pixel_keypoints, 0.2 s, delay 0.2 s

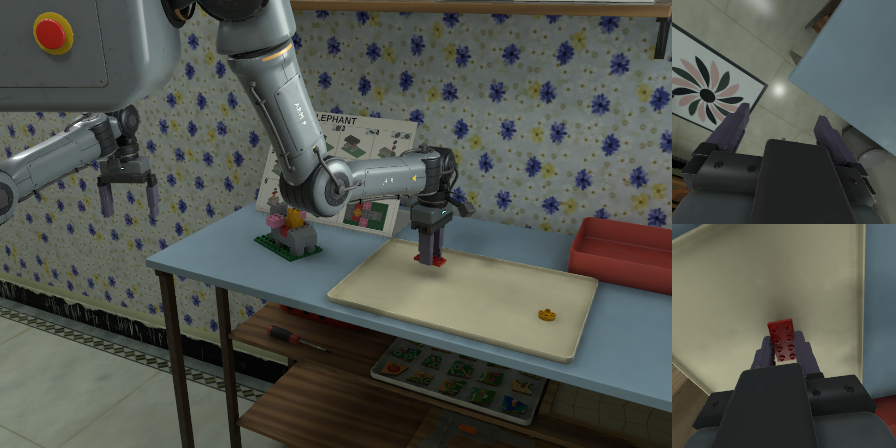R 206 69 1346, 2 92 38, 60 -32 73, 31. L -460 -29 1388, 1 92 38, 100 2 -8, 94. Base. Camera 626, -1 -92 -38

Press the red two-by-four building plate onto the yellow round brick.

R558440516553518526560515505 L289402500 B500500500
